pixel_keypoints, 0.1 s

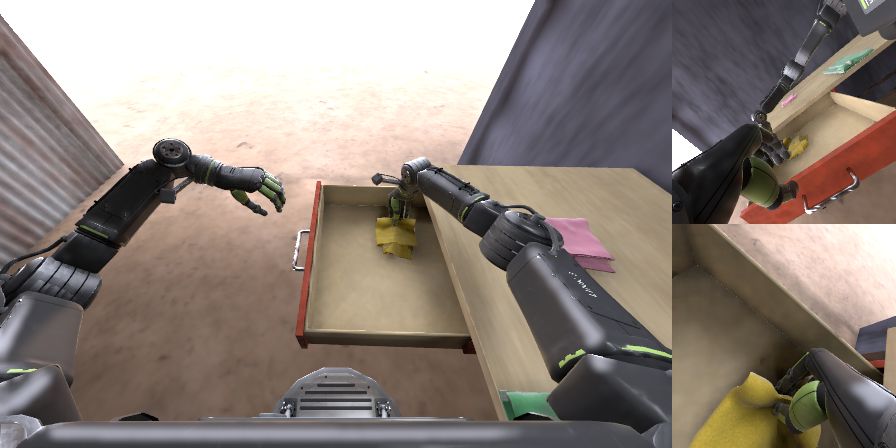R 201 -15 785, -1 89 46, 1 -46 89, 5, tips 13 27 124, 21 47 125, 8 47 125, -13 48 122, -28 49 110. L -164 -37 561, 43 60 67, -90 26 35, 31, tips 15 -24 124, 21 -70 125, 4 -70 125, -12 -70 121, -28 -72 110. Base. Head 0 49. Camera 1277, 0 -66 -75

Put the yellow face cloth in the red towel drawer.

R560440508556491518555488505t506534486i498482491m497490494r500499500l500501500 L399423500425482502443471498t500500500i500500501m500500500r500500500l500500500 B500500500
